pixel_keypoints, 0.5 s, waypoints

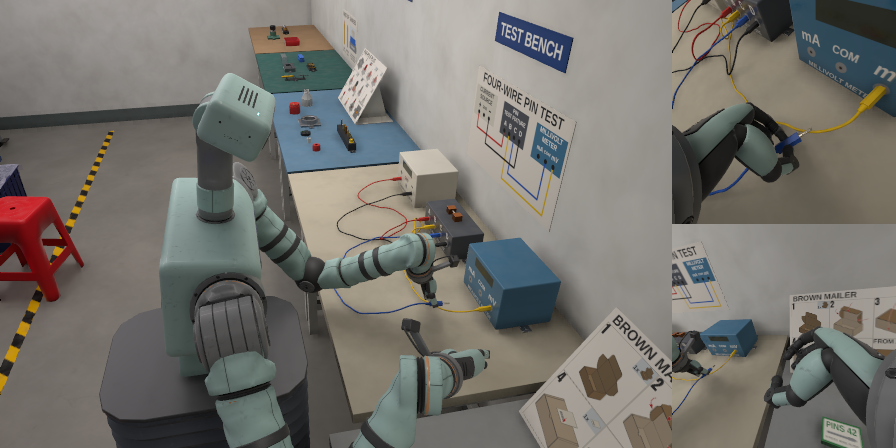R 206 225 882, -3 11 99, 100 -3 3, 17, tips 14 19 90, 14 60 91, 6 37 62. L 247 207 1279, 30 94 14, 0 14 -99, 1, tips 14 -28 90, 16 -46 91, 6 -37 53. Base. Camera 1709, -1 -85 -52

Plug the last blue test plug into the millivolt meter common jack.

R638709500606693500630691500t500500500m500500500 L598549527614614532612612526t503486493i503511493m500500500
